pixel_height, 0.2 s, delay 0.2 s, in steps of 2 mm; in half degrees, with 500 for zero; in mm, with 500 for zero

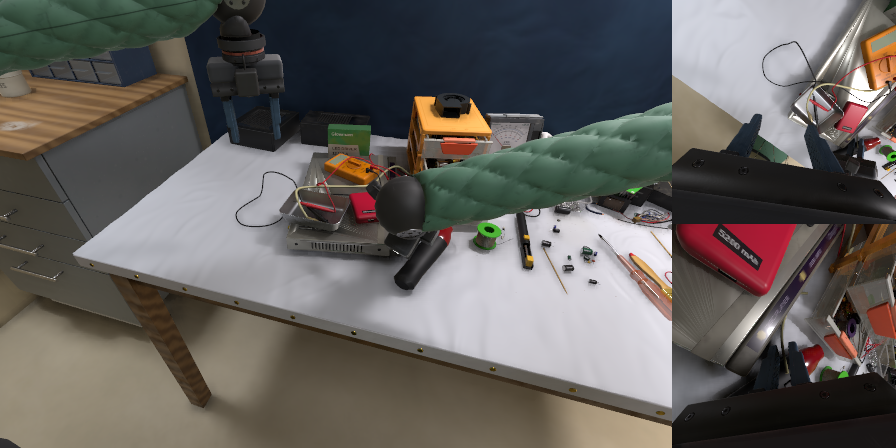R 164 457 513, 30 78 55, 52 -62 59, 14. L -141 256 562, 0 100 -1, 98 0 20, 60. Camera 1233, 0 64 77, 100 0 0

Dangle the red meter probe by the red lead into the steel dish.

R416235388500500500486 L255132488
